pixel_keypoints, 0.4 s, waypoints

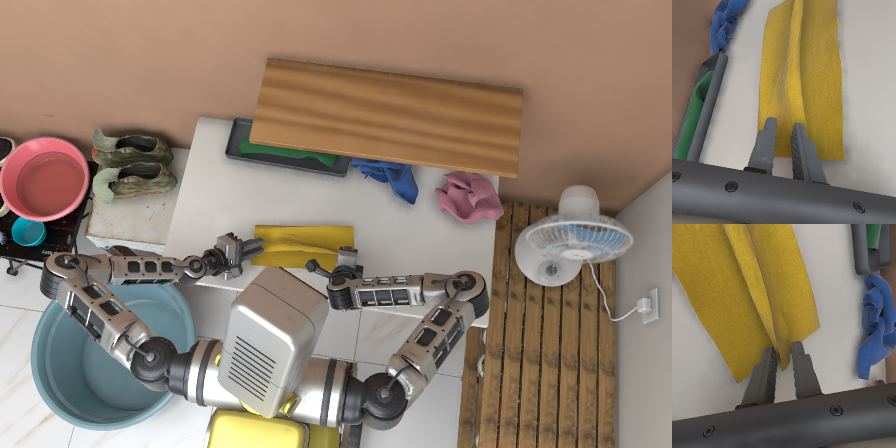R 29 81 1574, 8 -39 92, 15 -90 -40, 18. L -205 58 1588, 71 -27 65, -13 86 49, 17. Base. Camera 2320, -2 -33 -94

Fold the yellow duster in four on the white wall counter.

R507578495508559496510541498 L380556497418547499419525496 B500500500
